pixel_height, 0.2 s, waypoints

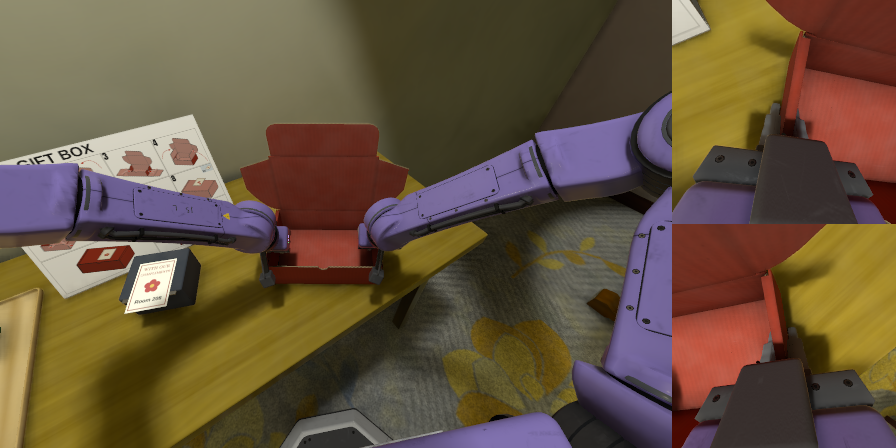R 97 532 403, 1 88 47, 100 0 -1, 14. L -148 535 397, 0 89 46, 100 0 -1, 14. Base. Camera 568, 0 75 66, 100 0 0

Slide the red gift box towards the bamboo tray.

R373243036499500500497 L276246035501501500497 B495500558
